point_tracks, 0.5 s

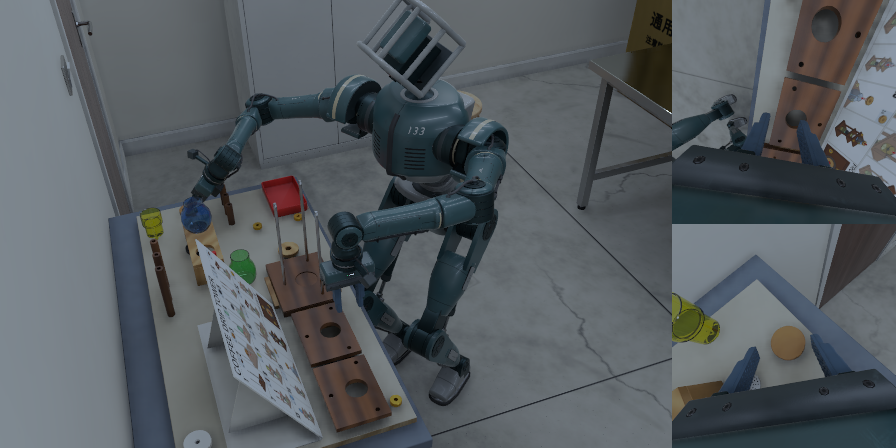R -427 -68 2056, -60 55 59, 20 -60 77, 72. L 29 177 1550, 5 79 61, -95 24 -22, 39. Base. Camera 1252, -5 -79 -61
0: (210.9, 176.2, 1.985)
1: (185.3, 209.1, 2.020)
2: (196.6, 191.2, 2.091)
10: (345.8, 261.8, 1.476)
11: (335.6, 305.7, 1.543)
12: (360.4, 298.8, 1.557)
base: (0.000, 0.000, 0.000)

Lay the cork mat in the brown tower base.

0: (207.5, 182.3, 2.007)
1: (182.1, 214.6, 2.042)
2: (193.6, 196.7, 2.113)
